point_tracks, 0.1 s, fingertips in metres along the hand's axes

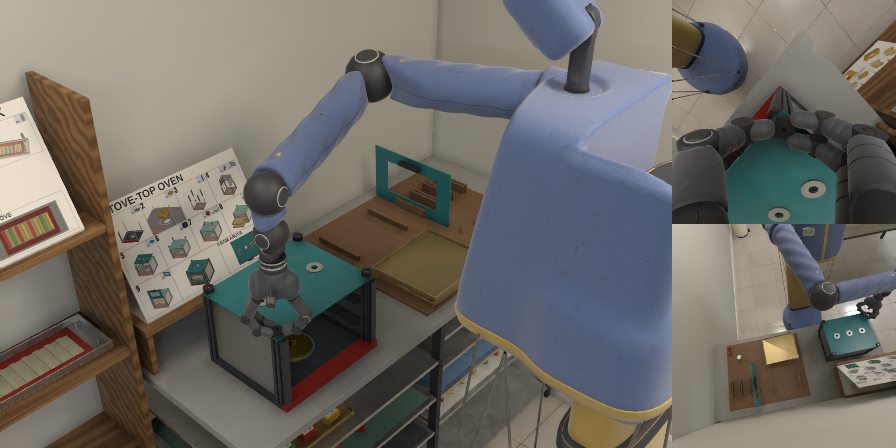R -130 241 1892, 1 84 54, -100 -4 9, 15, tips 0 -22 159, 15 17 159, -15 15 160. Base. Camera 1440, -2 -84 -54
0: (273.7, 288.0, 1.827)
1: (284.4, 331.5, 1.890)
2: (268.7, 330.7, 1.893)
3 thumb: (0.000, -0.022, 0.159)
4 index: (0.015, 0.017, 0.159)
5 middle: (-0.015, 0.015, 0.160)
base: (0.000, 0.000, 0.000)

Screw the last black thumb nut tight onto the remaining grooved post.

0: (273.9, 287.9, 1.826)
1: (285.2, 331.5, 1.889)
2: (269.0, 330.8, 1.892)
3 thumb: (0.000, -0.023, 0.159)
4 index: (0.015, 0.018, 0.159)
5 middle: (-0.015, 0.017, 0.160)
